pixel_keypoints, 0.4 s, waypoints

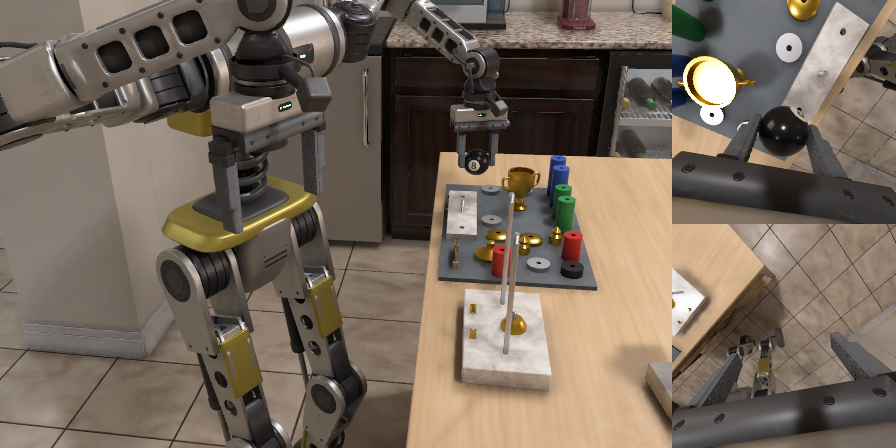R -65 -25 741, 3 90 44, -65 35 -68, 110. L 305 -137 1515, 3 92 38, -100 6 -6, 55. Camera 668, -3 -90 -44

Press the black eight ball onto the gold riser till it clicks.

R430297500 L666332400643421406677426388
